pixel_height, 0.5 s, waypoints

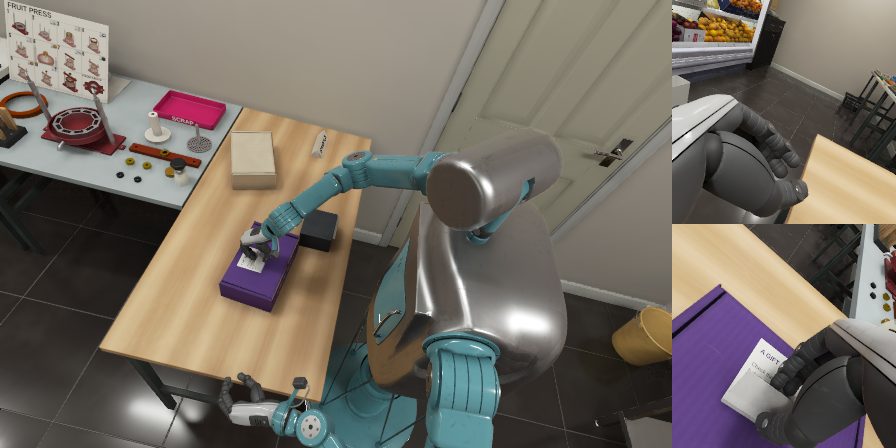R -78 975 623, 16 99 -5, -94 17 31, 26, tips 16 24 124, 21 63 124, 5 67 124. L -81 917 247, -44 45 77, 87 0 50, 13, tips 15 -33 124, 21 -60 125, 5 -60 125. Base. Camera 1070, 13 77 62, 99 -16 0

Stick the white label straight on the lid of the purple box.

R259257092500500499539t500482501i500526501m500520502 L234380152500500500501t500501500i500501500m500500500 B500500500
